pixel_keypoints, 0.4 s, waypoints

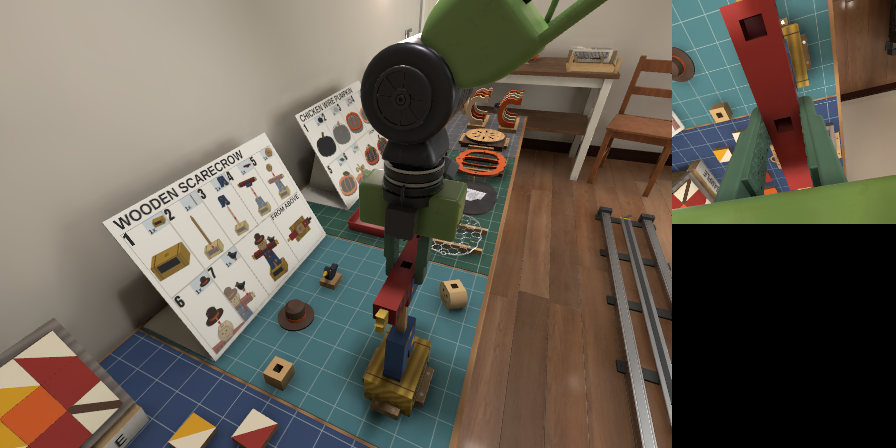R 92 69 474, 6 83 56, 89 21 -40, 27. Camera 555, -5 -83 -56

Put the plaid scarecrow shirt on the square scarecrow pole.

R570529586558624562572631586
